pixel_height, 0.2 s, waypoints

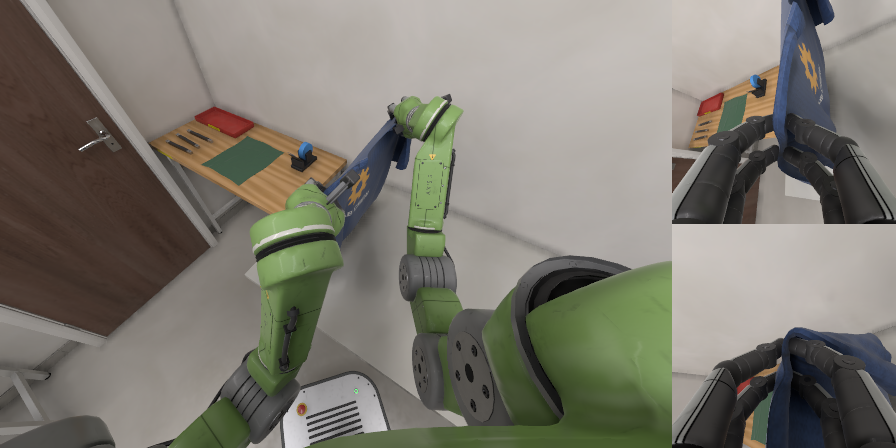R 182 345 662, -5 41 91, 53 78 -33, 0, tips 18 -2 147, 18 10 147, -18 5 147, -18 -6 145. L -31 346 326, 3 59 81, 70 57 -44, 0, tips 19 6 148, 18 -8 148, -18 -9 149, -18 6 147. Base. Head -15 52. Camera 790, 0 79 61, 100 0 0

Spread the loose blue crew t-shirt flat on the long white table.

R404125422499501497500t501531477i500456467m500456464r500540469 L329213421497500496500t500464475i500546464m500548462r500455465 B500500500
